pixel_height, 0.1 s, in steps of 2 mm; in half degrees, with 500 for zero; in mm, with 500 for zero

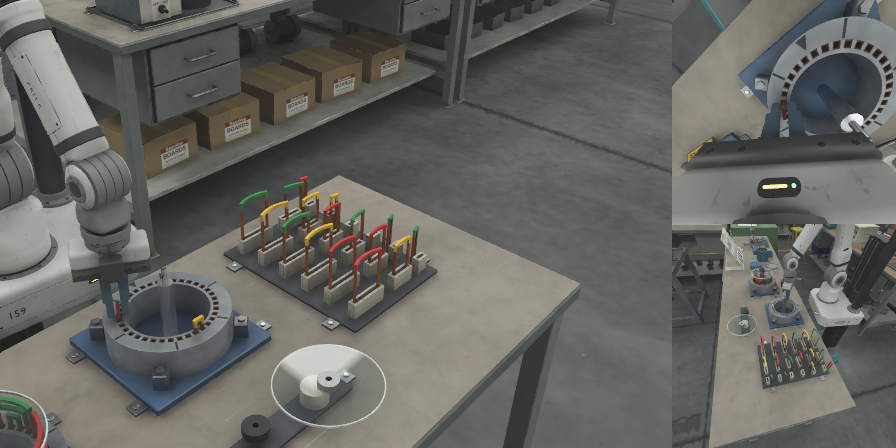R -313 735 904, -1 100 0, 95 1 32, 11. Camera 1675, 2 54 84, 100 -3 0

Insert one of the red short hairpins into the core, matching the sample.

R117307469500500500508
